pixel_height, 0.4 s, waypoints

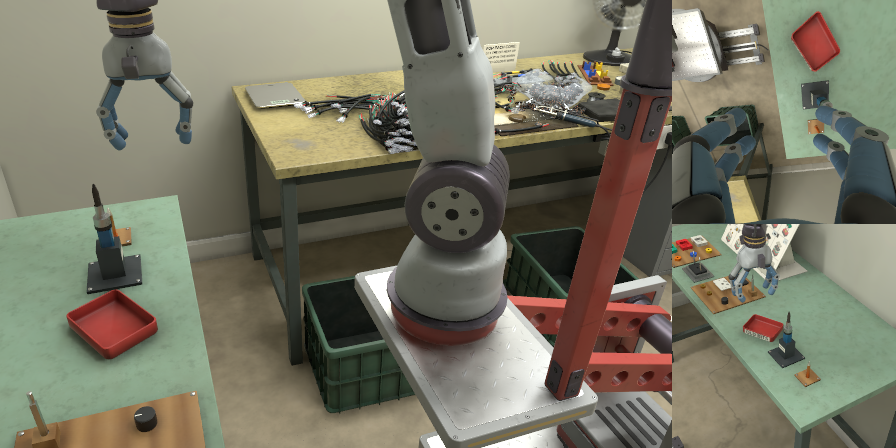R -281 343 826, 0 100 0, -98 0 -21, 77, tips 18 -50 147, 18 43 147, -18 43 147, -18 -43 147. Camera 613, 0 52 85, 100 0 0

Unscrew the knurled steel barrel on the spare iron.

R125145244500595500471t500513500i500483500m500482500r500517500
